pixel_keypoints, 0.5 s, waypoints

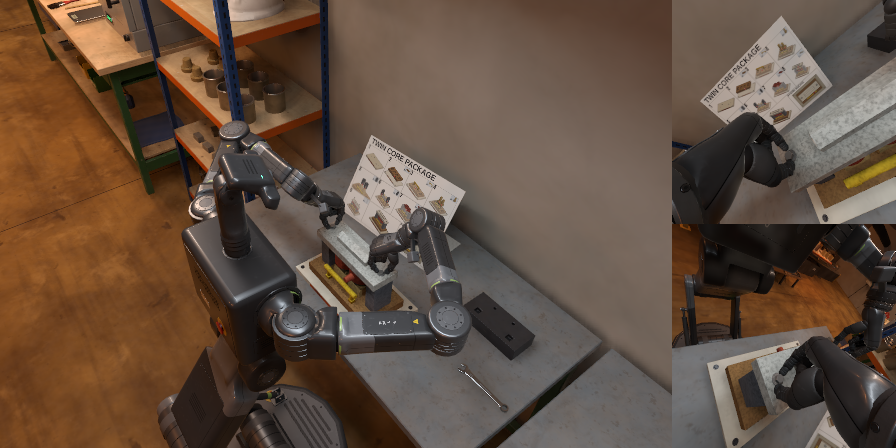R 130 131 1498, 1 72 70, -97 -17 18, 5, tips 12 33 124, 16 61 124, 7 44 65, -10 42 57, -21 41 52. L -11 -1 1638, 1 73 68, -82 40 -42, 7, tips 14 -32 124, 15 -64 125, 7 -44 64, -10 -42 58, -22 -41 52. Base. Camera 2185, 0 -72 -69

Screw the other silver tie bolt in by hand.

R547523500548569501542567499t504509498i500497500m499499506r500498505l500499504 L495455499494501500498496499t501490497i501510497m500501507r500502505l501502504 B500500500
